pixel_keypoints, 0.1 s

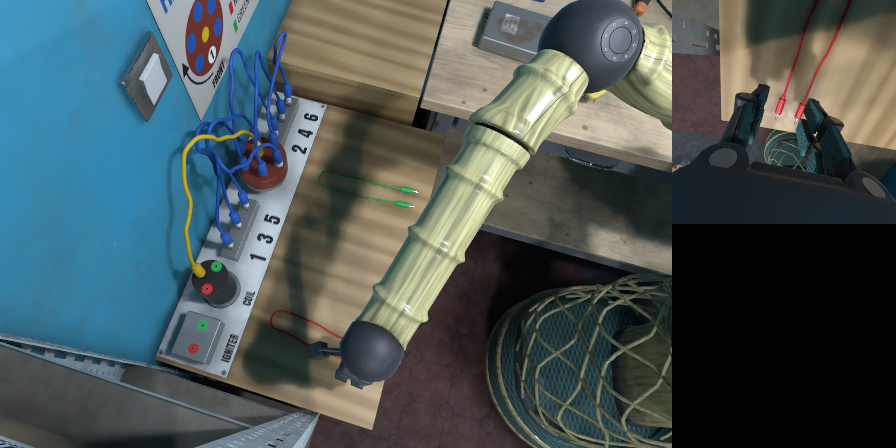R 36 250 848, -5 34 94, 37 -87 34, 48. Camera 953, 2 -36 -93

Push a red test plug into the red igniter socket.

R524695508514719512522685502
